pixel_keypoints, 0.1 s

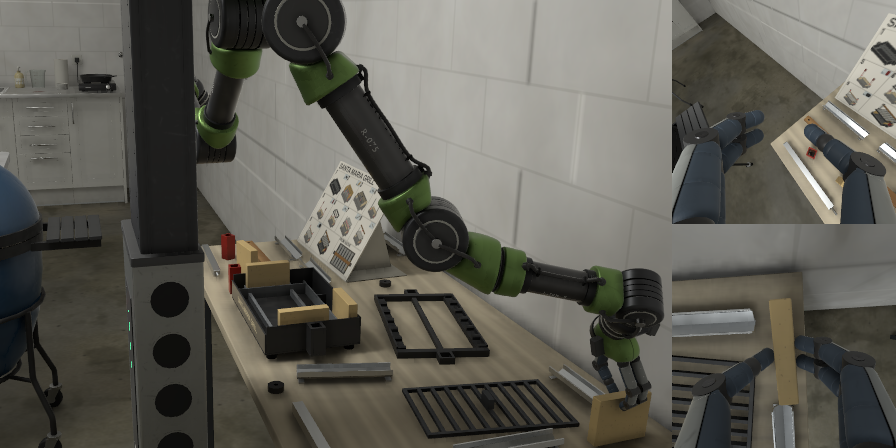R 505 304 1352, 22 91 34, 35 25 -90, 21, tips 0 -18 143, 12 20 145, -12 20 145. L -348 -262 2241, 7 45 89, 88 39 -27, 44, tips 0 31 145, 12 -30 147, -12 -30 147. Base. Camera 728, 2 -96 -26

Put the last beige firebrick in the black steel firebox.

R775671501775751499789764504t500500501i500499500m500499500 L372330500391373499371359501t500500500i500499500m500499500 B500500500
